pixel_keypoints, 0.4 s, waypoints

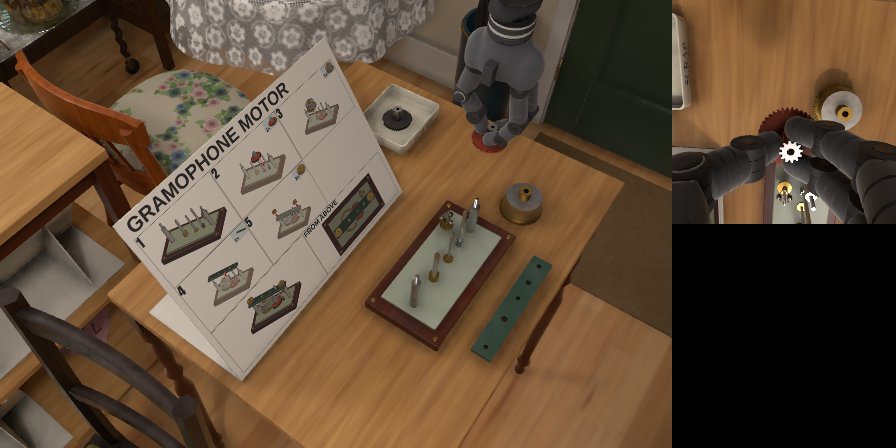R 236 -150 992, 5 57 82, 80 47 -37, 0, tips 0 -12 177, 15 10 178, -15 10 178. Base. Camera 882, -4 -58 -81

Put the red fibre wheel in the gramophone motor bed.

R627384409611465418623475418t500504499i500497499m500497499 B500500500
